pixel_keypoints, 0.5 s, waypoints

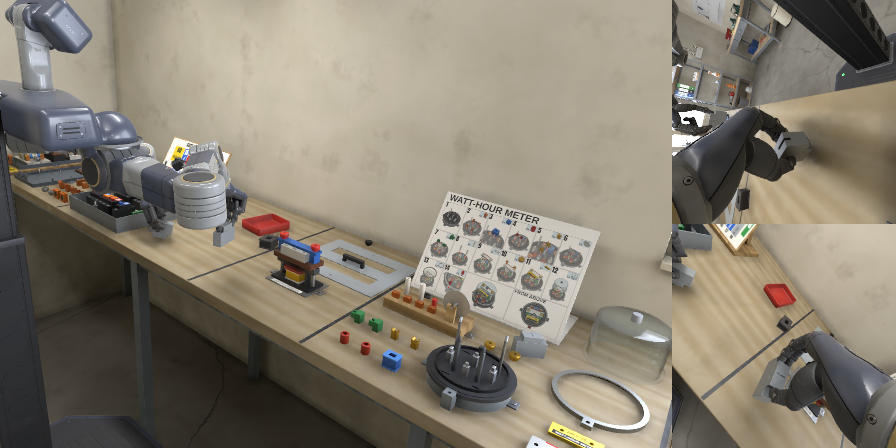R -303 -2 1370, -8 94 33, 32 -29 90, 39, tips 15 17 124, 23 71 126, 7 70 125, -11 43 56, -22 42 51. L -563 4 1610, 31 88 36, -10 -34 93, 19, tips 15 -29 124, 23 -63 126, 6 -63 125, -10 -42 56, -22 -41 51. Base. Camera 658, 9 -94 -34

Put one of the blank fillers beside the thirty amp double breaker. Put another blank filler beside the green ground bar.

R389434500385501505393494495t501522495i499489497m500489496r500500500l501499501 L340447514329497496331502507t502480494i499510497m499508497r499499499l500500500 B500500500
